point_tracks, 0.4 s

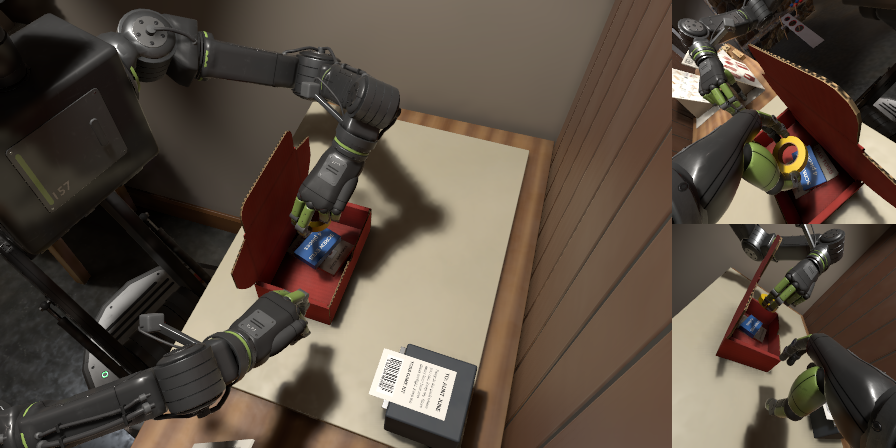R -83 160 830, 19 39 90, 56 -80 23, 60, tips 15 9 124, 23 85 126, 6 84 125, -10 40 66, -22 39 59. L -35 -20 942, -9 50 86, 57 -68 46, 51, tips 15 -14 124, 24 -80 125, 6 -80 125, -10 -42 56, -22 -42 51. Base. Camera 895, -3 -58 -81
0: (254.8, 309.6, 0.721)
1: (264.4, 351.8, 0.821)
2: (295.5, 306.9, 0.839)
3: (0.015, 0.009, 0.124)
4: (0.023, 0.085, 0.126)
5: (0.006, 0.084, 0.125)
6: (-0.010, 0.040, 0.066)
7: (-0.022, 0.039, 0.059)
10: (319.5, 170.4, 0.839)
11: (326.7, 197.7, 0.958)
12: (302.3, 225.6, 0.926)
13: (0.015, -0.014, 0.124)
14: (0.024, -0.080, 0.125)
15: (0.006, -0.080, 0.125)
16: (-0.010, -0.042, 0.056)
17: (-0.022, -0.042, 0.051)
base: (0.000, 0.000, 0.000)

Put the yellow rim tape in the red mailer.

0: (254.7, 309.6, 0.721)
1: (264.3, 351.8, 0.820)
2: (295.3, 307.1, 0.839)
6: (-0.010, 0.040, 0.065)
10: (321.0, 188.5, 0.875)
11: (325.4, 215.4, 0.991)
12: (306.9, 237.0, 0.965)
13: (0.016, -0.029, 0.122)
14: (0.023, -0.071, 0.124)
15: (0.006, -0.074, 0.124)
16: (-0.010, -0.042, 0.057)
17: (-0.021, -0.041, 0.052)
